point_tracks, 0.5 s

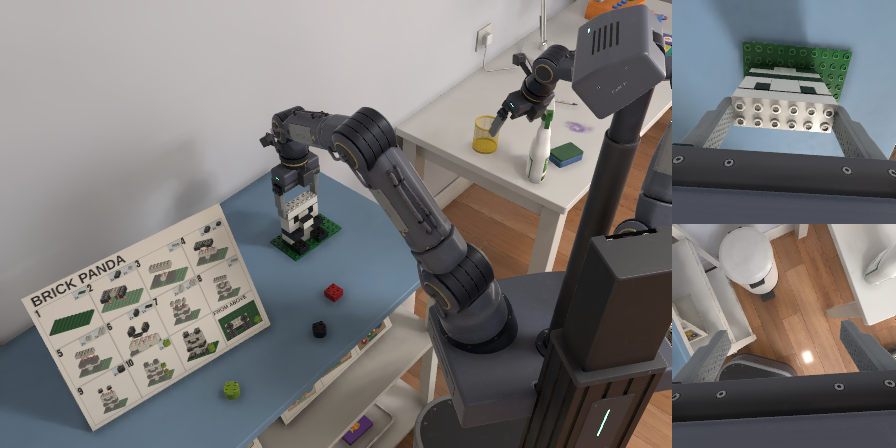R 438 -249 1677, -17 45 88, 87 -35 34, 110. L -91 -54 1629, 3 73 68, 71 -49 51, 94. Base. Camera 1193, -3 -73 -68
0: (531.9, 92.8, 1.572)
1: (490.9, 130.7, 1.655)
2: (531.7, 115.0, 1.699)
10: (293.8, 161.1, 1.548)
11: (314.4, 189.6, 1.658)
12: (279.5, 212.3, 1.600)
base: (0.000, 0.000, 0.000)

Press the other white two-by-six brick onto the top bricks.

0: (531.9, 92.8, 1.572)
1: (490.9, 130.7, 1.655)
2: (531.6, 115.0, 1.700)
10: (294.3, 163.2, 1.552)
11: (313.3, 192.4, 1.660)
12: (281.6, 213.1, 1.607)
